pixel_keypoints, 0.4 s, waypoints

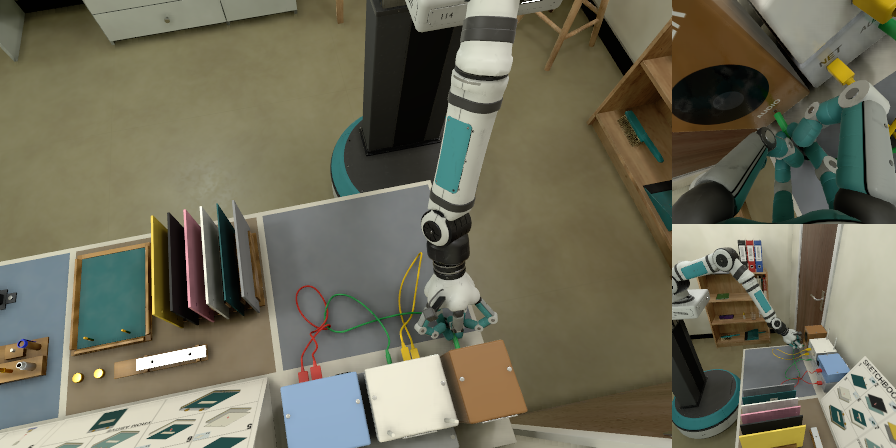R 243 227 854, 17 91 38, -1 -39 92, 15, tips 0 21 117, 26 -8 108, 9 7 148, -9 9 149, -26 -8 108. Base. Camera 927, -4 -40 -91

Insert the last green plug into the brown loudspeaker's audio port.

R614594496619672504617663488t500500501i500500500m490497496r509496496l500500500 B500499500
